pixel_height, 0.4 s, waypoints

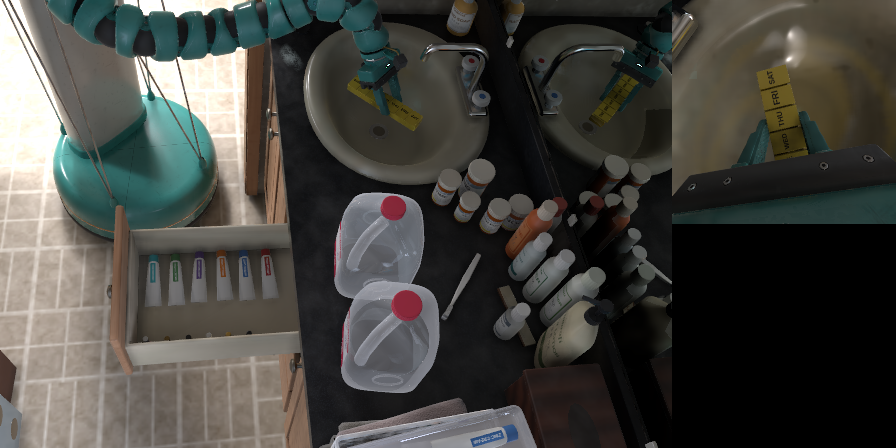R 284 1179 1043, 41 85 -34, -62 -1 -78, 42. Camera 1444, 11 85 51, 99 -13 0

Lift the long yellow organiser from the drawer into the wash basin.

R388120192502499500490
